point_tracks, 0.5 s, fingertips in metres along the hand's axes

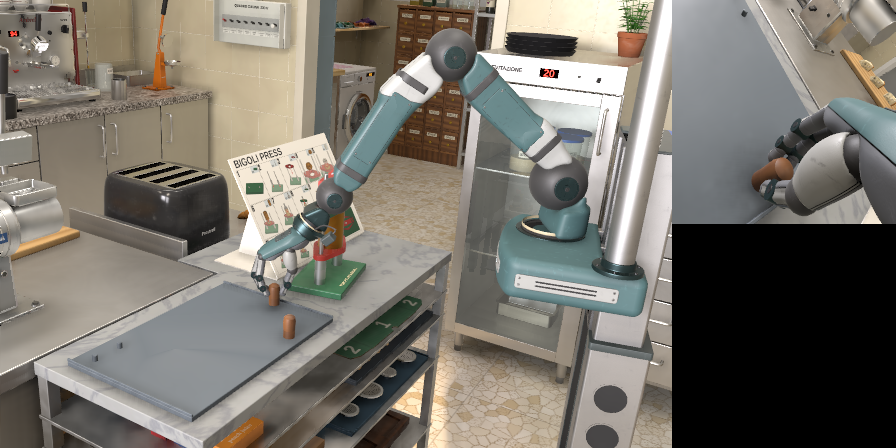R -127 137 1471, -5 94 33, -100 -5 -3, 17, tips 15 32 124, 24 64 125, 6 64 125. Base. Camera 670, 6 -94 -33
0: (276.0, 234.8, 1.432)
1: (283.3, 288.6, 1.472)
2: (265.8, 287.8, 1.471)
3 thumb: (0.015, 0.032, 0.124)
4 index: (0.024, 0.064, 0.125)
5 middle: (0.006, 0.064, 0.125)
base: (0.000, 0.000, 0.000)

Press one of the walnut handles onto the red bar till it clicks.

0: (277.8, 186.7, 1.399)
1: (281.6, 243.0, 1.438)
2: (270.9, 242.5, 1.438)
3 thumb: (0.016, 0.045, 0.121)
4 index: (0.023, 0.058, 0.123)
5 middle: (0.006, 0.058, 0.122)
